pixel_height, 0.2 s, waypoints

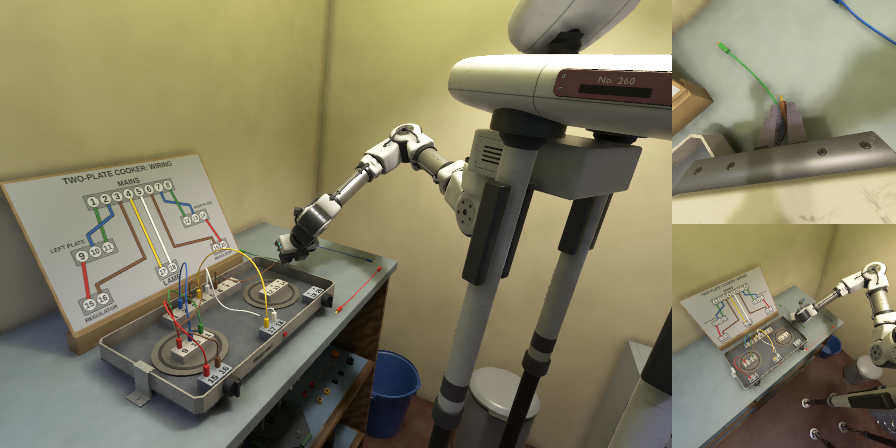R -103 512 1036, -35 77 54, 84 0 54, 10. Base. Camera 539, 3 35 94, 100 -9 0

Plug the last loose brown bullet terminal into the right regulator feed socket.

R285261016501500500510 B500500500
